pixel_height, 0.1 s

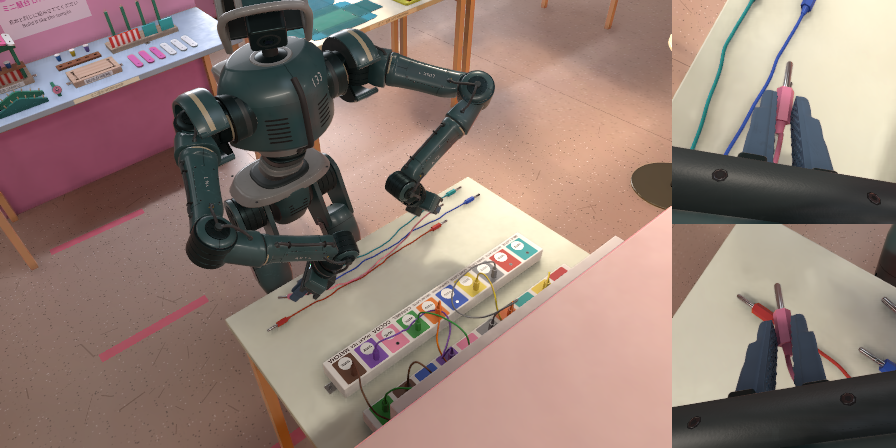R -193 1034 857, -62 78 5, 14 5 99, 13. L 179 1037 1140, 47 77 43, 75 -9 -66, 13. Base. Camera 1119, -6 68 73, 100 9 0

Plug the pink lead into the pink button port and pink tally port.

R302286128495510485487 L437206124485487506487 B500500500
